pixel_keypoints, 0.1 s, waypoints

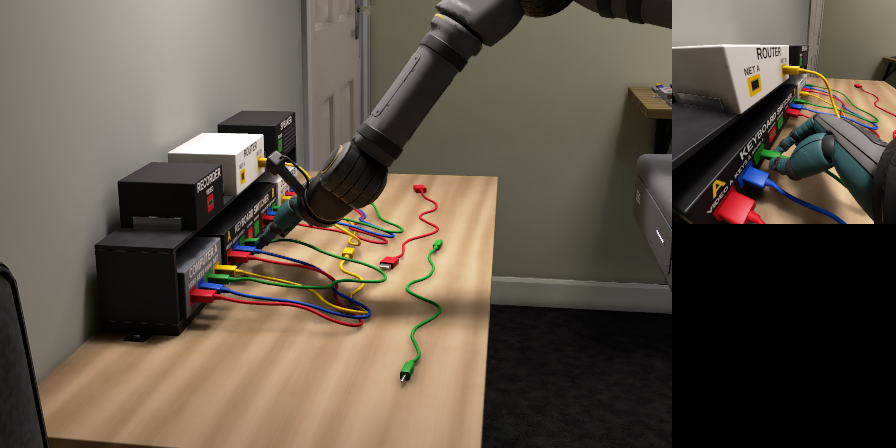R -99 24 1254, -70 64 32, 18 -27 95, 0, tips 13 31 104, 16 47 106, 6 37 53. Base. Camera 1165, -1 -96 -28

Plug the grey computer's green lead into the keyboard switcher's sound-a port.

R483439497419528497423522497t506531483i505469480m500500500 B500500500
